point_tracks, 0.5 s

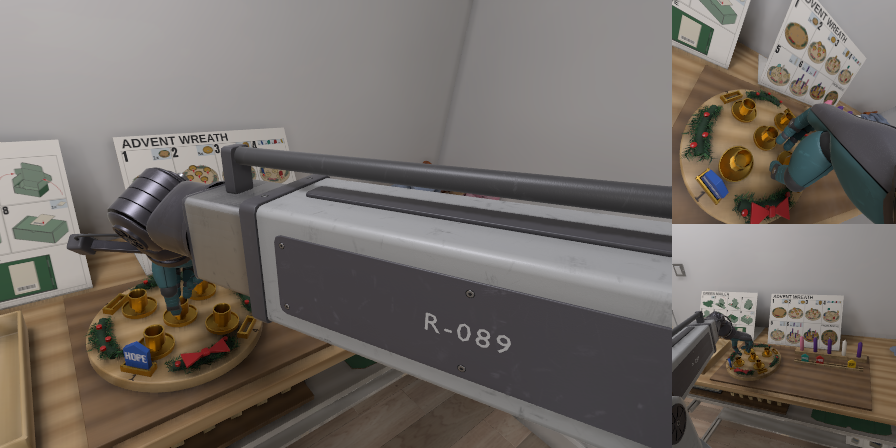R -241 115 583, -10 90 43, -14 -44 89, 25, tips 15 28 121, 23 68 123, 7 67 123, -9 31 78, -18 32 69. Base. Camera 493, 10 -90 -43
0: (171.1, 228.2, 0.531)
1: (174.5, 307.1, 0.563)
2: (181.0, 289.1, 0.603)
3: (0.015, 0.028, 0.121)
4: (0.023, 0.068, 0.123)
5: (0.007, 0.067, 0.123)
6: (-0.009, 0.031, 0.078)
7: (-0.018, 0.032, 0.069)
base: (0.000, 0.000, 0.000)

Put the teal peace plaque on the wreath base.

0: (242.2, 200.1, 0.645)
1: (245.2, 266.7, 0.679)
2: (240.6, 253.9, 0.716)
7: (-0.018, 0.032, 0.070)
